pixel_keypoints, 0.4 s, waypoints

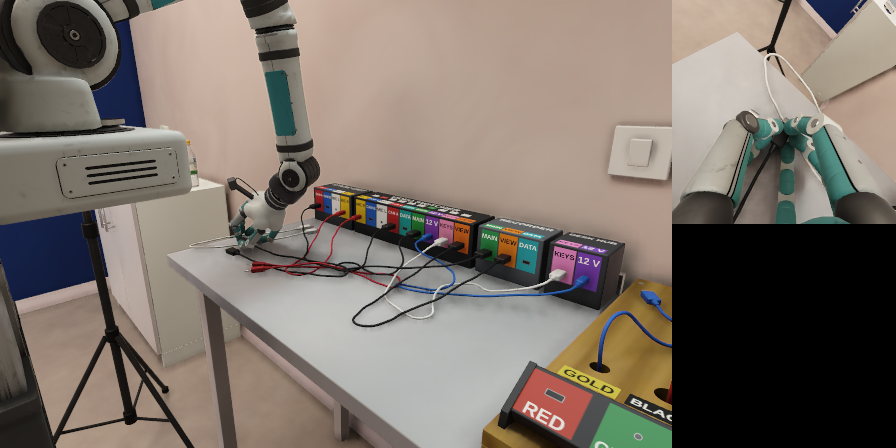R -226 27 1006, -59 54 60, 74 8 67, 18, tips 0 -15 145, 13 -4 144, 8 12 144, -8 20 146, -20 -11 146. Base. Camera 350, -3 -96 -29

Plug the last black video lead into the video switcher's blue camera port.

R427443471404485492412486478t500502499i497501499m498497499r501491497l507507496 B500500500
